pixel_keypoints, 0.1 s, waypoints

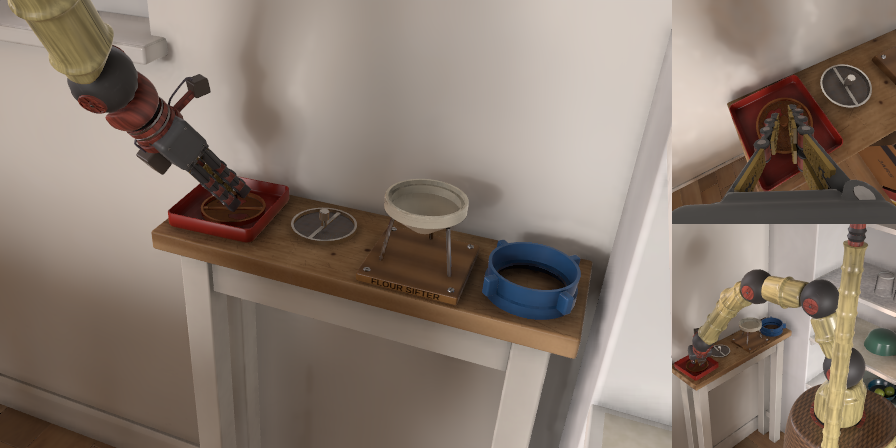R -163 -51 1062, 44 46 77, 69 38 -62, 14. Camera 538, 3 -86 -50

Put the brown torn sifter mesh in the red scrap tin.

R346385500384440505404457494
